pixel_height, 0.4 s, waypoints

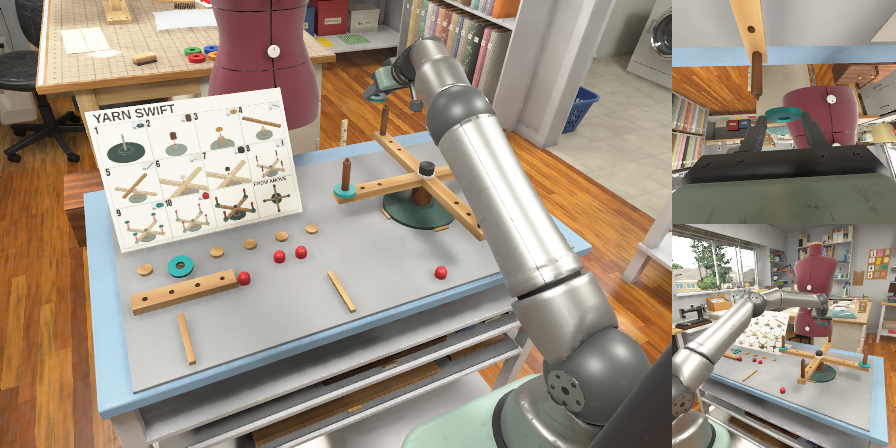R 128 476 1145, -38 67 64, -86 0 -51, 50. Base. Camera 714, 3 62 78, 100 -5 0

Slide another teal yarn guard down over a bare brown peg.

R387095220500510500490
